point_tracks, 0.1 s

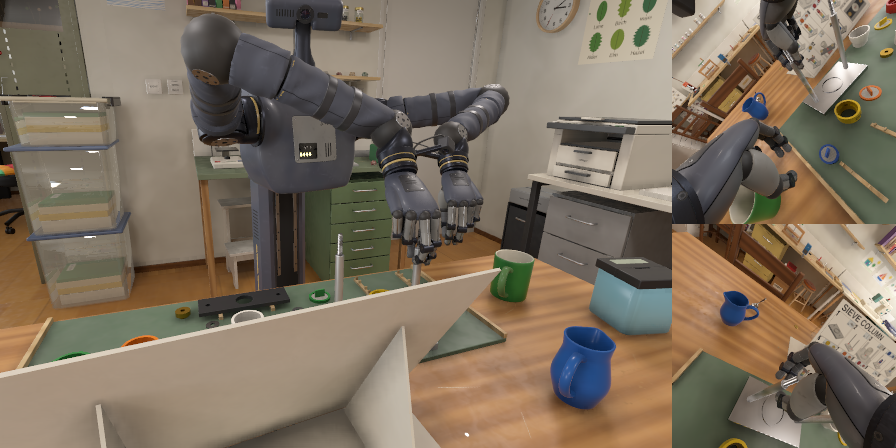R 138 51 638, 0 95 31, 25 30 -92, 13, tips 10 33 122, 23 62 125, 6 60 123, -10 43 56, -22 42 51. L 242 24 815, -3 95 30, -4 -30 95, 27, tips 15 -26 124, 23 -68 125, 7 -68 125, -10 -40 66, -21 -39 60. Base. Camera 411, 2 -95 -31
0: (421.9, 183.0, 0.601)
1: (412.7, 249.8, 0.653)
2: (421.5, 257.1, 0.622)
3: (0.010, 0.033, 0.122)
4: (0.023, 0.062, 0.125)
5: (0.006, 0.060, 0.123)
6: (-0.010, 0.043, 0.056)
7: (-0.022, 0.042, 0.051)
10: (454.5, 179.0, 0.778)
11: (444.2, 230.8, 0.837)
12: (451.3, 238.1, 0.792)
13: (0.015, -0.026, 0.124)
14: (0.023, -0.068, 0.125)
15: (0.007, -0.068, 0.125)
16: (-0.010, -0.040, 0.066)
17: (-0.021, -0.039, 0.060)
base: (0.000, 0.000, 0.000)

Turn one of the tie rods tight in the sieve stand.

0: (412.7, 184.6, 0.597)
1: (412.2, 250.1, 0.653)
2: (421.6, 257.3, 0.623)
5: (0.006, 0.059, 0.123)
7: (-0.021, 0.042, 0.051)
10: (454.7, 179.0, 0.778)
11: (444.3, 230.7, 0.837)
12: (451.5, 238.1, 0.792)
14: (0.024, -0.069, 0.125)
17: (-0.021, -0.039, 0.059)
